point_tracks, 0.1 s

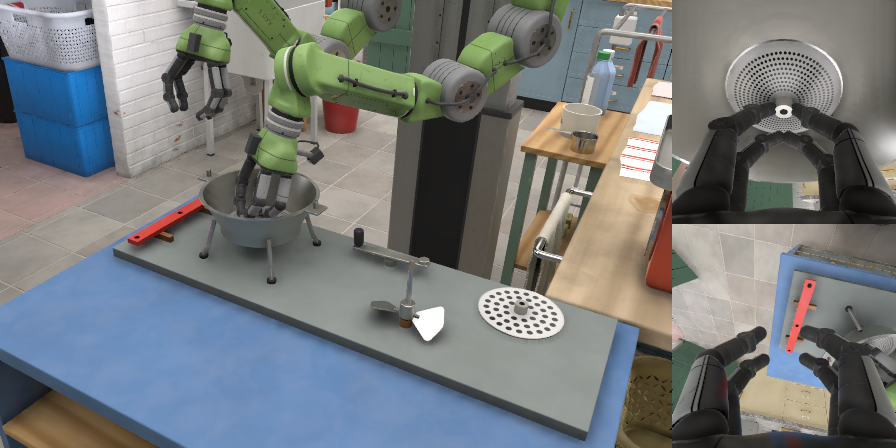R -266 -214 1157, -26 93 28, 93 31 -19, 37, tips 18 -27 147, 18 26 147, -18 26 147, -18 -26 147. L -141 -16 1055, -35 88 31, 46 45 -76, 13, tips 18 14 146, 18 -15 146, -18 -6 143, -18 6 143. Base. Camera 595, 4 -87 -48
0: (204.4, 42.3, 1.124)
1: (178.1, 103.2, 1.162)
2: (205.3, 111.7, 1.152)
3: (0.018, -0.027, 0.147)
4: (0.018, 0.026, 0.147)
5: (-0.018, 0.026, 0.147)
6: (-0.018, -0.026, 0.147)
10: (274.4, 148.3, 1.017)
11: (255.2, 218.0, 1.042)
12: (248.2, 209.3, 1.068)
13: (0.018, 0.014, 0.146)
14: (0.018, -0.015, 0.146)
15: (-0.018, -0.006, 0.143)
16: (-0.018, 0.006, 0.143)
base: (0.000, 0.000, 0.000)

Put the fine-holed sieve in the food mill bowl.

0: (204.5, 42.3, 1.124)
1: (178.1, 103.2, 1.162)
2: (205.5, 111.8, 1.152)
10: (274.2, 148.1, 1.017)
11: (254.8, 217.6, 1.043)
12: (248.1, 209.4, 1.067)
13: (0.019, 0.014, 0.146)
